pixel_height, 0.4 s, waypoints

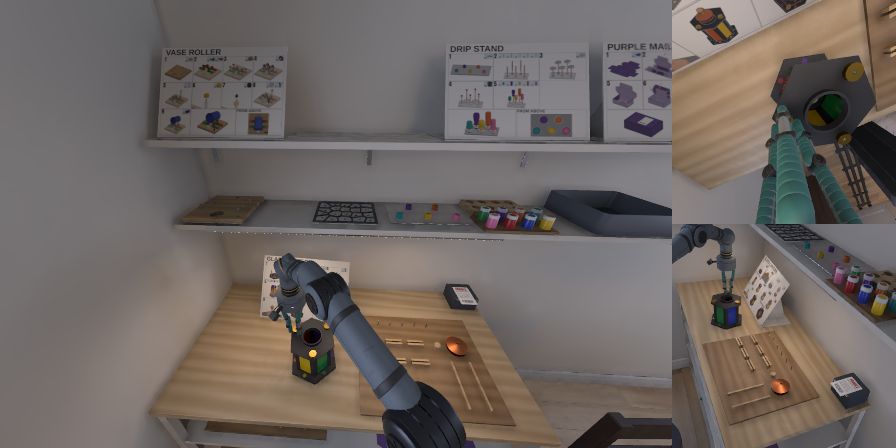R -155 759 579, 0 100 0, 98 0 21, 24. Base. Camera 915, 0 47 88, 100 0 0

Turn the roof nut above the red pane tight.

R295327156500610500494
